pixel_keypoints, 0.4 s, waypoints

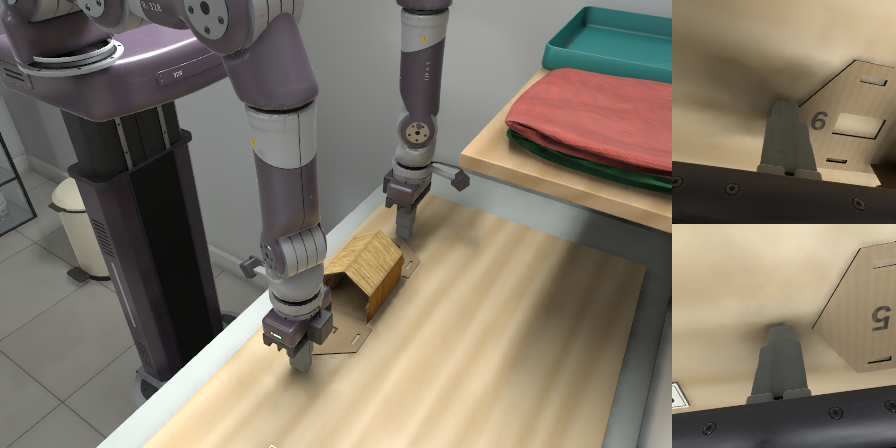R -51 197 749, -1 77 63, 51 -55 67, 0. L 131 12 988, -2 80 60, -51 51 -70, 0. Base. Camera 646, 0 -79 -61

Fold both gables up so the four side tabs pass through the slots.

R460625505460715504468700504 L573432506564517503570507507 B500500500
